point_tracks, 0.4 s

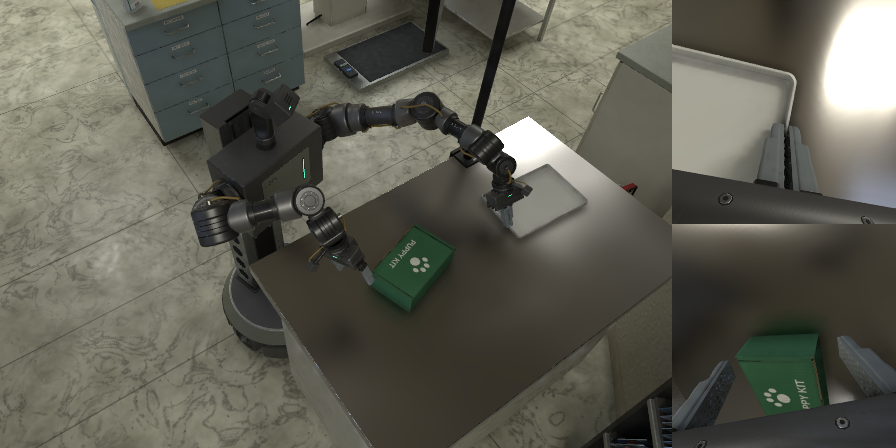R 51 133 1478, 37 62 69, -71 -29 64, 100. L 557 -4 1757, 24 86 44, -87 39 -29, 3. Base. Camera 1423, -1 -60 -80
0: (337.5, 245.7, 1.394)
1: (370.4, 279.5, 1.439)
2: (337.8, 264.2, 1.516)
10: (503.0, 188.6, 1.704)
11: (504.1, 223.1, 1.754)
12: (509.7, 220.3, 1.761)
base: (0.000, 0.000, 0.000)

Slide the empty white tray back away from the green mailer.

0: (337.6, 245.8, 1.395)
1: (370.5, 279.5, 1.439)
2: (337.9, 264.2, 1.516)
10: (507.2, 189.9, 1.703)
11: (509.5, 224.0, 1.753)
12: (514.2, 221.3, 1.759)
